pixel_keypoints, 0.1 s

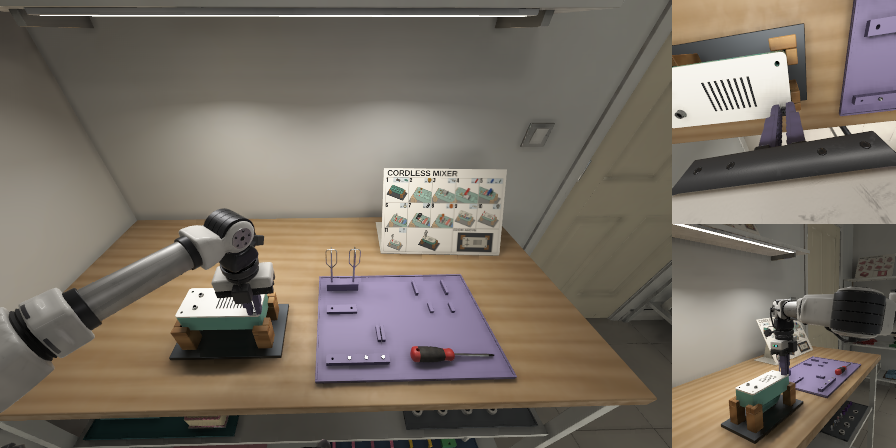R -185 191 576, 0 80 60, 99 -7 9, 8. Base. Camera 637, 0 -80 -60

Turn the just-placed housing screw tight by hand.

R406569499414622506422625492
